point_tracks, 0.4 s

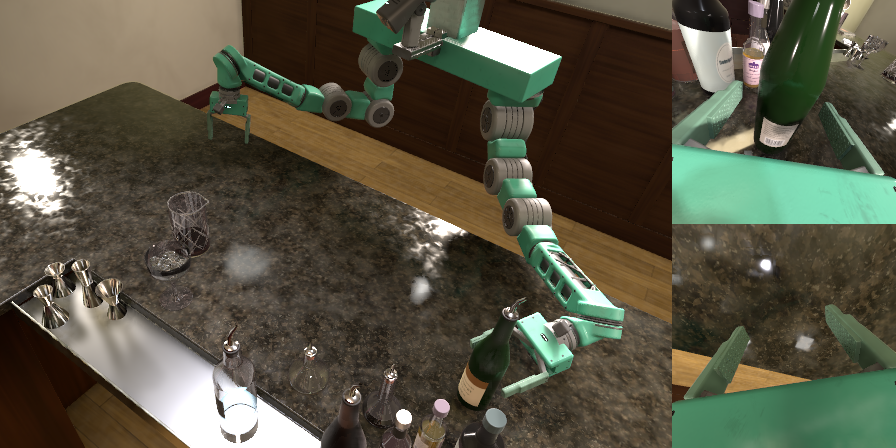R -344 -280 1660, -13 80 58, -99 -10 -9, 104. L 304 276 1007, -93 35 -13, -33 -64 70, 104. Base. Camera 954, 7 -75 -66
0: (228.3, 100.6, 1.589)
1: (247.2, 137.9, 1.665)
2: (208.2, 133.5, 1.654)
10: (545.0, 341.6, 1.022)
11: (474.4, 339.4, 1.050)
12: (508.9, 392.2, 0.964)
base: (0.000, 0.000, 0.000)

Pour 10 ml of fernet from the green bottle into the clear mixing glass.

0: (228.3, 100.6, 1.590)
1: (247.2, 137.8, 1.666)
2: (208.3, 133.5, 1.654)
10: (529.2, 347.8, 1.019)
11: (460.9, 349.2, 1.040)
12: (489.9, 395.3, 0.966)
